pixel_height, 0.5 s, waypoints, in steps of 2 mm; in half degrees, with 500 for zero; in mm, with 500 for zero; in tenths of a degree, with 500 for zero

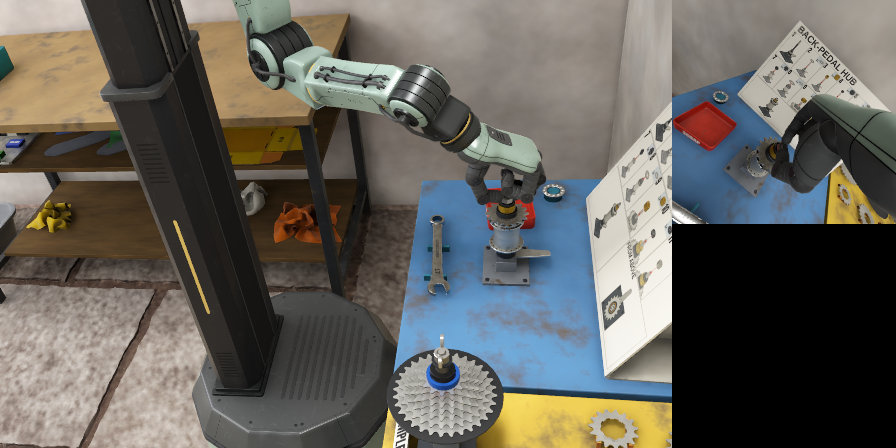R 182 713 899, 4 100 0, 100 -4 -1, 3, tips 23 39 129, 24 69 131, 8 54 76, -13 52 68. Base. Camera 1679, -9 62 78, 99 14 0

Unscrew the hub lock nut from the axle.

R509201482500415500497t502521489i504480487m500500500r500500500 B500500500
